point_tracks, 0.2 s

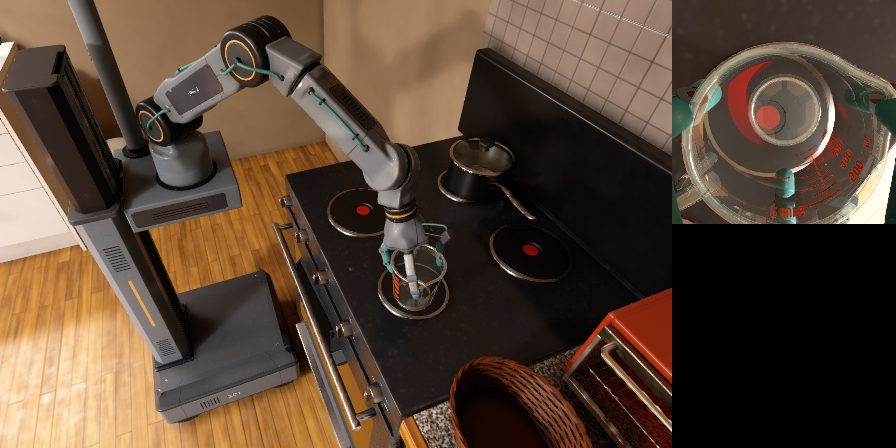R 167 102 855, 28 81 52, -89 42 -17, 98, tips 0 -59 146, 48 29 146, -48 28 146. Camera 1656, 0 -72 -69
0: (404.0, 225.8, 0.793)
1: (439.2, 259.8, 0.866)
2: (390.6, 284.8, 0.845)
3: (0.000, -0.059, 0.146)
4: (0.048, 0.029, 0.146)
5: (-0.048, 0.028, 0.146)

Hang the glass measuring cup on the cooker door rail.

0: (400.8, 219.5, 0.774)
1: (434.5, 256.9, 0.843)
2: (390.7, 278.5, 0.828)
3: (0.000, -0.045, 0.146)
4: (0.025, 0.014, 0.144)
5: (-0.022, 0.013, 0.142)
